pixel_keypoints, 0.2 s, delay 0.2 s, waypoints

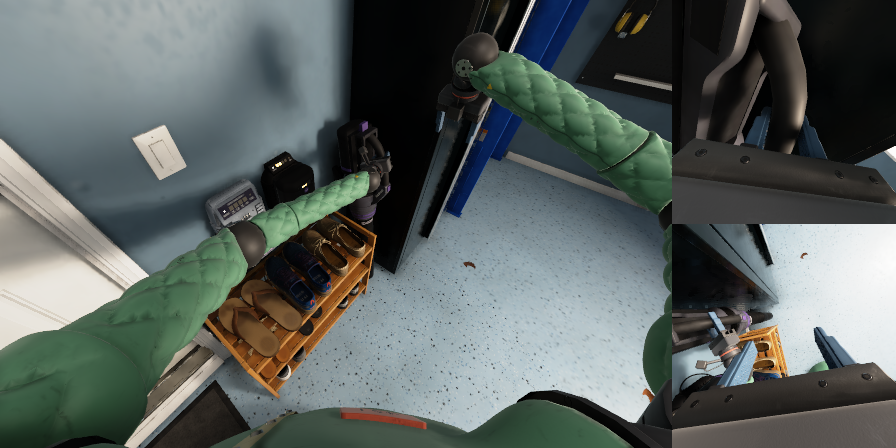R 335 -261 747, 18 47 87, 76 49 -42, 80. L 189 -280 1078, 37 -60 71, 87 -4 -49, 35. Camera 1084, 0 -65 -76

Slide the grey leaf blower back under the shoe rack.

R626306500600353500633371500 L531411508544391512535394507
